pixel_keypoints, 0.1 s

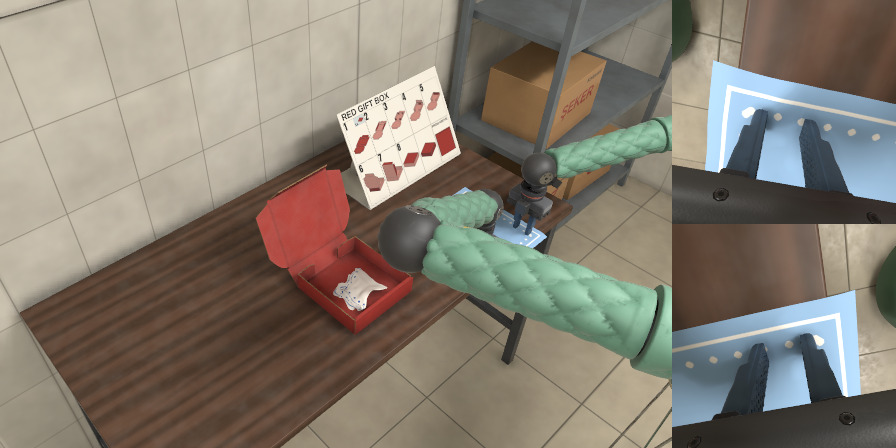R 536 9 1765, 0 74 68, 67 50 -55, 29. L 368 110 1655, 0 74 68, -68 -50 54, 30. Base. Camera 1214, 0 -74 -68

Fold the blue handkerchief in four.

R693454499676495501692510498 L641511499626551501644568498 B500500500
